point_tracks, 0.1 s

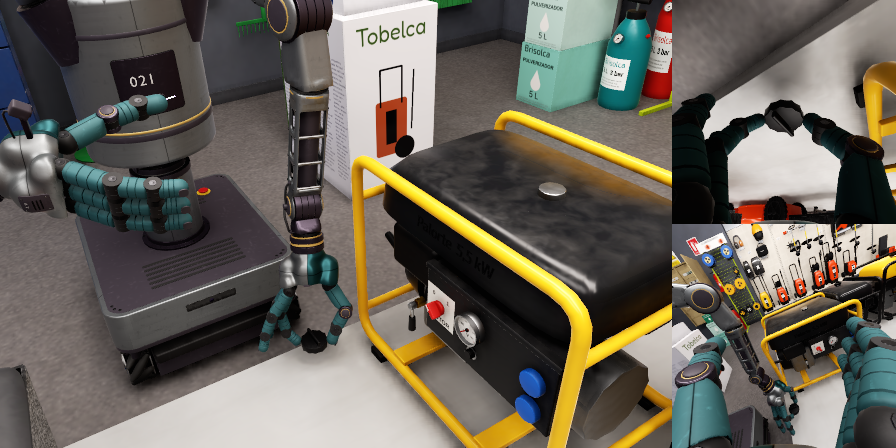R -277 -114 893, 94 -17 29, 31 76 -57, 202, tips 0 -119 232, 37 116 235, 0 116 235, -37 116 235. L -57 288 1449, 6 97 25, 100 -4 -7, 65, tips 0 48 231, 37 -125 232, 0 -45 234, -37 -126 232. Camera 1195, -6 -84 -53
0: (79.3, 161.5, 0.858)
1: (151.5, 106.5, 0.956)
2: (170.7, 202.5, 0.829)
3: (0.000, -0.119, 0.232)
4: (0.037, 0.116, 0.235)
5: (0.000, 0.116, 0.235)
6: (-0.037, 0.116, 0.235)
10: (309.7, 291.0, 1.419)
11: (329.2, 334.1, 1.446)
12: (296.6, 335.0, 1.452)
13: (0.000, 0.048, 0.231)
14: (0.037, -0.125, 0.232)
15: (0.000, -0.045, 0.234)
16: (-0.037, -0.126, 0.232)

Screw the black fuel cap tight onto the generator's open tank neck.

0: (79.4, 161.3, 0.857)
1: (151.7, 106.4, 0.956)
2: (170.7, 202.3, 0.829)
10: (307.7, 281.2, 1.384)
11: (326.4, 323.5, 1.420)
12: (299.1, 325.0, 1.426)
13: (0.000, 0.019, 0.224)
14: (0.037, -0.124, 0.232)
15: (0.000, -0.003, 0.220)
16: (-0.037, -0.124, 0.232)
